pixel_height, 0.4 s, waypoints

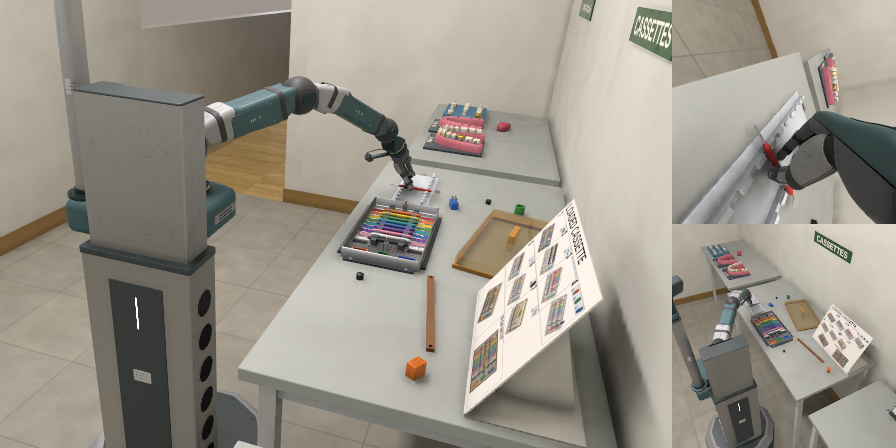R 293 628 1757, 43 88 -19, 28 7 96, 4, tips 15 33 125, 15 61 126, 6 44 74. Base. Camera 656, 3 41 91, 100 -7 0

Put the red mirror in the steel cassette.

R409185027500500500496t501501500i502490500m500500500 B500500500
